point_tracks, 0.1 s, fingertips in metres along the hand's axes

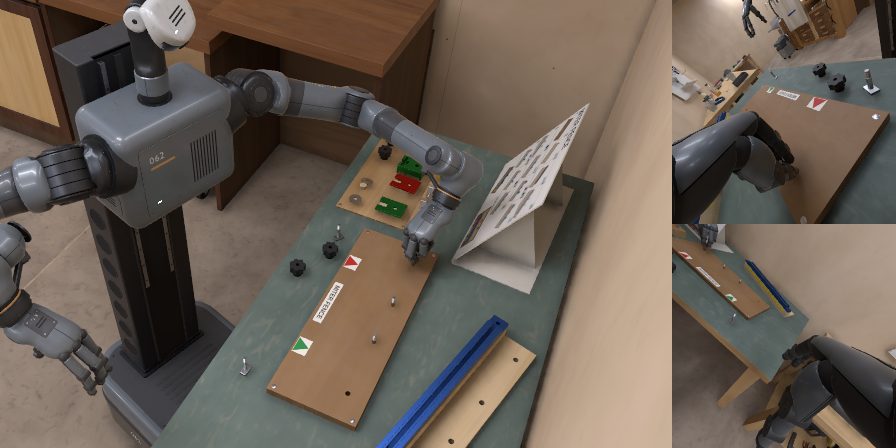R -442 230 1153, -6 71 70, 95 25 -17, 96, tips 17 -13 122, 29 106 123, 6 107 125, -18 107 121. L 180 67 1578, -6 75 66, 67 -45 58, 2, tips 17 -35 123, 24 -52 124, 6 -55 124, -14 -43 57. Camera 1179, 6 -71 -70
0: (53.6, 316.6, 1.069)
1: (39.1, 351.2, 1.163)
2: (100.8, 371.0, 1.143)
3 thumb: (0.017, -0.013, 0.122)
4 index: (0.029, 0.106, 0.123)
5 middle: (0.006, 0.107, 0.125)
6 ring: (-0.018, 0.107, 0.121)
10: (421.3, 212.1, 1.499)
11: (416.7, 250.0, 1.584)
12: (410.8, 254.6, 1.571)
13 thumb: (0.017, -0.035, 0.123)
14 index: (0.024, -0.052, 0.124)
15 middle: (0.006, -0.055, 0.124)
16 ring: (-0.014, -0.043, 0.057)

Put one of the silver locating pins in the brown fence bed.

0: (53.7, 316.6, 1.069)
1: (39.1, 351.2, 1.163)
2: (100.8, 371.0, 1.143)
4 index: (0.029, 0.106, 0.124)
10: (421.3, 212.4, 1.500)
11: (417.3, 249.7, 1.587)
12: (410.2, 255.3, 1.571)
13 thumb: (0.017, -0.032, 0.123)
14 index: (0.024, -0.054, 0.124)
15 middle: (0.006, -0.058, 0.124)
16 ring: (-0.013, -0.042, 0.057)
